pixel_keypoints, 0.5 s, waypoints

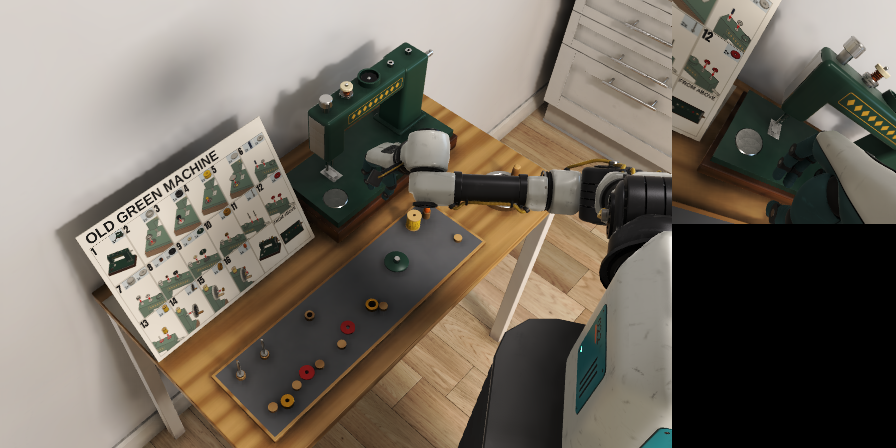R 90 -73 1418, 0 60 80, -56 -66 50, 22, tips 15 28 125, 24 65 125, 6 65 126, -10 41 66, -21 39 60. Base. Camera 1222, 0 -61 -80

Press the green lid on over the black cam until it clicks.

R567482501566545501558526500t500500500i500500500m500499500r500500501l500500500 B500500500
